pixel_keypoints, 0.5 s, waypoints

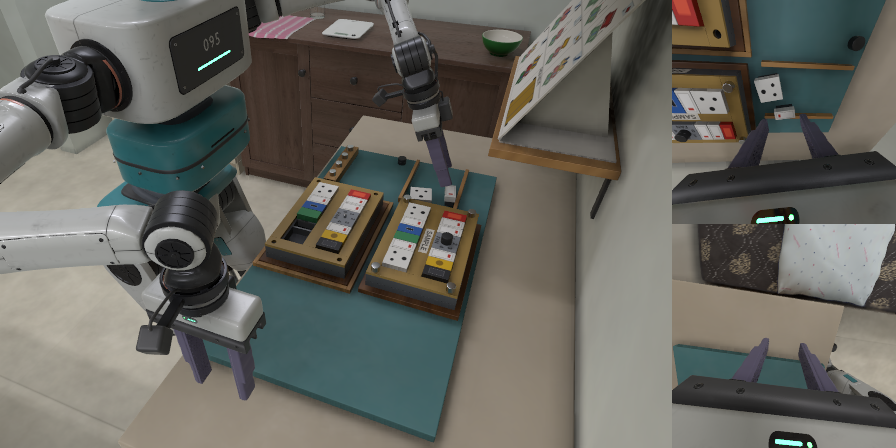R -148 205 625, 1 77 64, -93 -23 29, 56. L 233 -112 1012, 36 75 55, 18 -63 75, 59. Base. Camera 658, 0 -77 -64

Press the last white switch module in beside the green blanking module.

R372644500 L597365518611421515611452517 B500500500
